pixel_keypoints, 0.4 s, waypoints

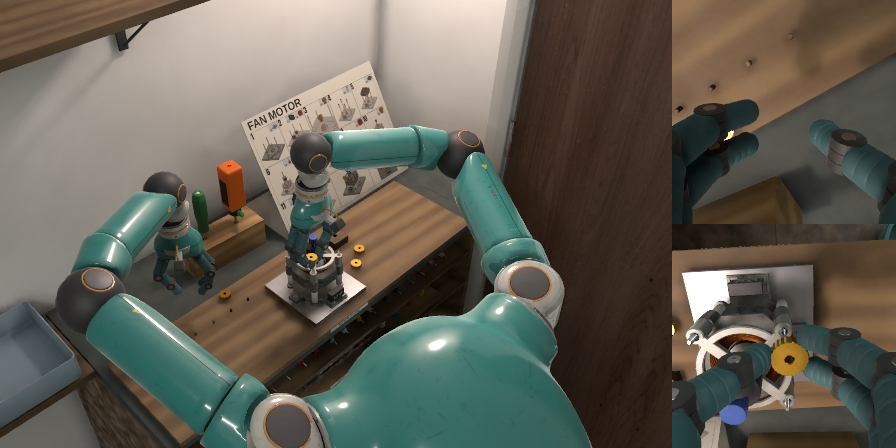R -44 61 1311, 0 78 62, -70 44 -56, 16, tips 0 -16 145, 12 16 146, -12 19 147. L -291 123 1336, 4 77 64, -98 15 -11, 31, tips 0 25 145, 12 -24 147, -12 -24 147. Base. Camera 1046, -1 -77 -64

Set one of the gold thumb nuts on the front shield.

R477477504482546501474552507t500507498i500496499m500493498 L342523500341594500364588500t500500500i500500500m500500500 B500500500
